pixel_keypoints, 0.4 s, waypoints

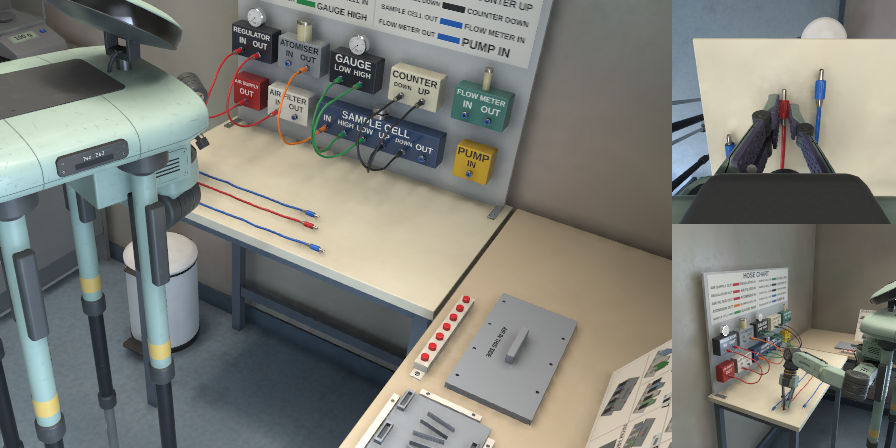R -439 -157 1945, -32 70 63, 50 -44 75, 11. Base. Camera 984, 8 -84 -54

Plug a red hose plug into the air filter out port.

R349343491339398496345394491 B500500500
